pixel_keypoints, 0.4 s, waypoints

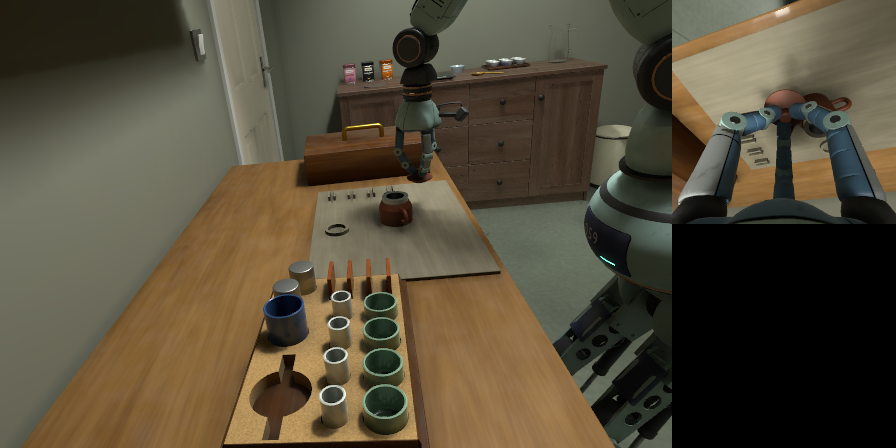R 183 -123 1016, 10 90 42, -72 36 -59, 11, tips 0 -12 147, 14 7 146, -11 6 147. Base. Camera 437, -11 -90 -41

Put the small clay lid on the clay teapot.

R556337462562419460555423466t500506497i493496496m507495496 B500500500
